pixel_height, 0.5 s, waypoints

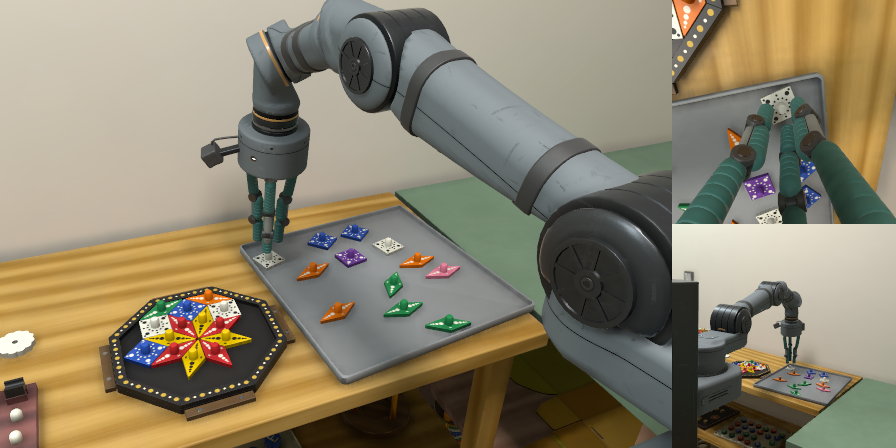R -95 483 803, -9 99 12, -88 -14 45, 22. Base. Camera 535, 1 49 87, 100 -3 0

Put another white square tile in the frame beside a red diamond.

R268246032501500500500
